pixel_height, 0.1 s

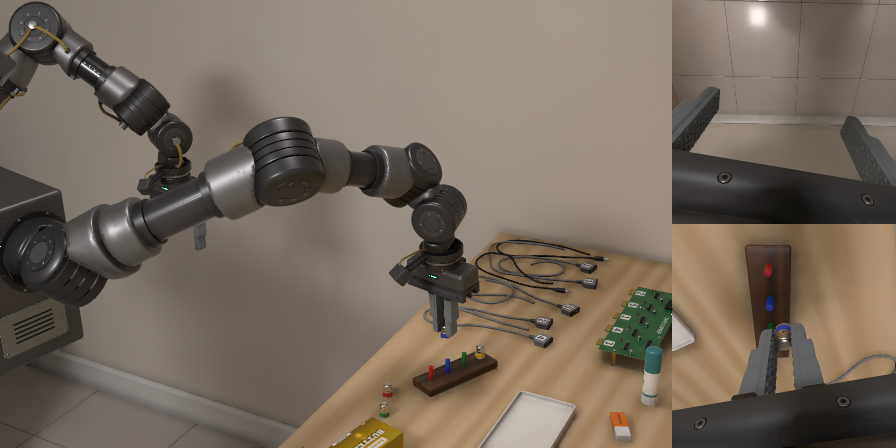R 154 787 1398, 6 100 7, -74 0 67, 14. L -333 762 1745, 0 100 0, -74 0 67, 110. Camera 884, -1 39 92, 100 3 0

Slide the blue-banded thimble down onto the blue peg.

R446333088499500500493 L180234122
